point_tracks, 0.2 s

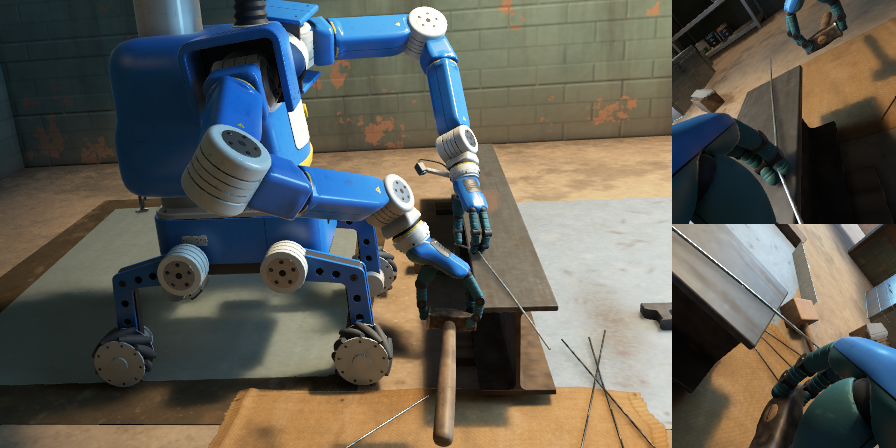R 187 154 1240, 0 97 25, 97 6 -22, 58, tips 14 11 125, 25 79 125, 0 89 126. L 278 40 1537, -4 97 22, -32 -22 92, 60, tips 15 -9 124, 21 -84 125, 4 -84 125. Base. Camera 784, -8 -94 -33
0: (447.5, 245.4, 1.211)
1: (421.8, 310.9, 1.249)
2: (467.7, 315.0, 1.232)
3: (0.014, 0.011, 0.125)
4: (0.025, 0.079, 0.125)
5: (0.000, 0.089, 0.126)
10: (470.6, 186.1, 1.510)
11: (457.3, 237.5, 1.573)
12: (475.6, 246.7, 1.500)
13: (0.015, -0.009, 0.124)
14: (0.021, -0.084, 0.125)
15: (0.004, -0.084, 0.125)
base: (0.000, 0.000, 0.000)

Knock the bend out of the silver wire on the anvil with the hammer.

0: (447.5, 244.2, 1.211)
1: (426.0, 310.3, 1.247)
2: (463.4, 313.6, 1.233)
3: (0.018, 0.045, 0.118)
4: (0.021, 0.062, 0.123)
5: (0.004, 0.075, 0.123)
10: (470.6, 186.4, 1.510)
11: (457.2, 237.7, 1.574)
12: (475.2, 247.1, 1.500)
15: (0.004, -0.085, 0.125)
